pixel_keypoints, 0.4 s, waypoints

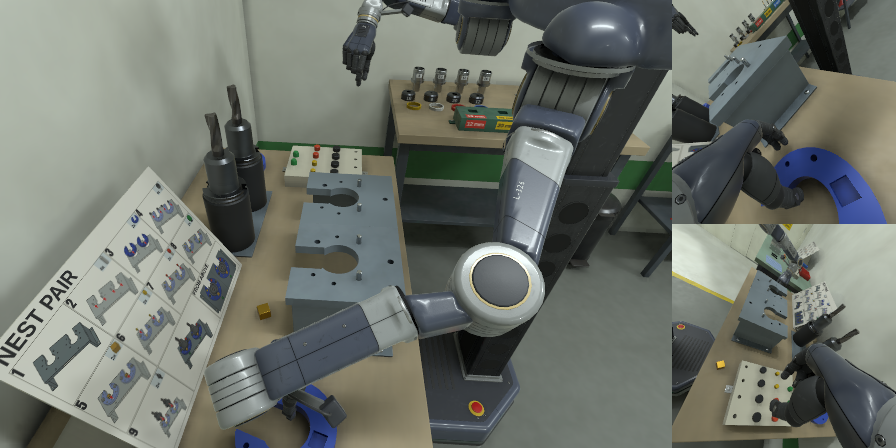R 75 -419 1078, -3 77 64, -38 58 -72, 20, tips 15 22 125, 15 72 126, 7 43 74, -10 40 66, -21 39 60. L -58 277 629, -3 77 64, -35 59 -73, 66, tips 15 -6 125, 24 -87 125, 6 -87 125, -10 -40 66, -21 -39 60. Base. Camera 656, 3 -77 -64

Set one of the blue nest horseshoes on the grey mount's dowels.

R528214500526280497522284503t500500500i500500500m500500500r500500500l500500500 L462696526455784531474725515t500494500i500508500m500508500r500500500l500501500 B500500500
